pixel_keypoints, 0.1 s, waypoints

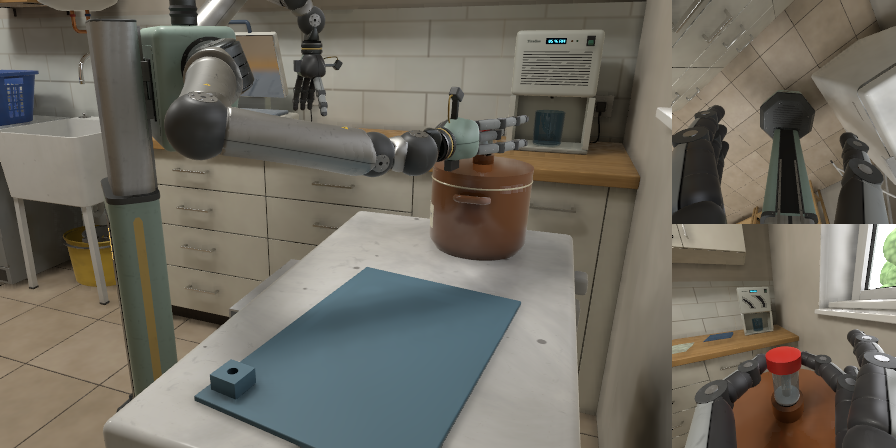R 296 -192 1071, 69 -30 66, 72 21 -66, 32, tips 0 -26 144, 23 77 145, 0 24 146, -23 79 144. L -67 -334 1538, 0 95 32, 44 29 -85, 126, tips 0 76 145, 23 -74 147, 0 -74 147, -23 -74 147. Base. Camera 1269, 0 -95 -32

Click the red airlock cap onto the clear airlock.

R613378502637357497654361506t500526489i500500500m500461480r500500500 L475260500487329500466321500 B500500500
